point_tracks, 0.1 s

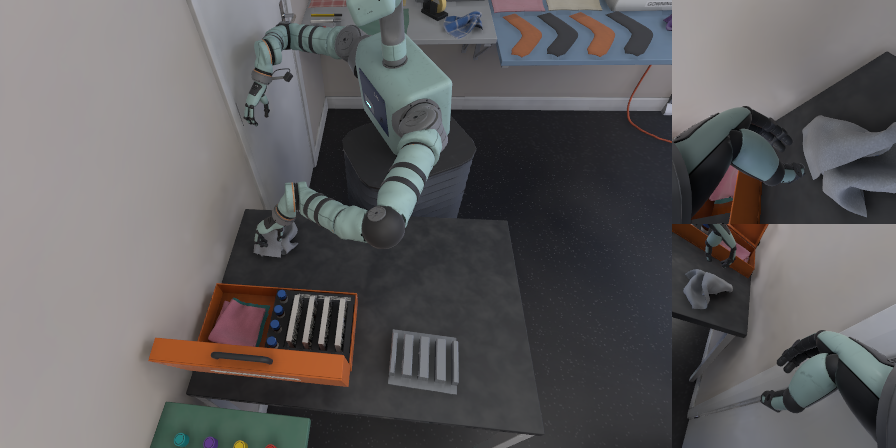R -245 -344 1256, 8 59 80, -67 63 -40, 36, tips 13 15 104, 18 64 105, 4 64 105. L -189 47 1138, 6 59 80, 97 -24 11, 27, tips 13 -20 105, 18 -59 106, 3 -59 105. Base. Camera 1010, -8 -59 -80
0: (250.2, 85.2, 1.159)
1: (266.0, 113.0, 1.267)
2: (253.1, 122.0, 1.245)
3: (0.013, 0.015, 0.104)
4: (0.018, 0.064, 0.105)
5: (0.004, 0.064, 0.105)
10: (262.5, 214.2, 1.042)
11: (278.7, 237.1, 1.141)
12: (263.1, 241.0, 1.136)
13: (0.013, -0.020, 0.105)
14: (0.018, -0.059, 0.106)
15: (0.003, -0.059, 0.105)
base: (0.000, 0.000, 0.000)

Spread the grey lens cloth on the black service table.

0: (250.3, 85.1, 1.159)
1: (265.9, 113.0, 1.267)
2: (253.2, 121.9, 1.245)
5: (0.004, 0.065, 0.105)
10: (263.1, 215.8, 1.048)
11: (279.4, 239.2, 1.145)
12: (263.6, 241.2, 1.144)
13: (0.013, -0.019, 0.104)
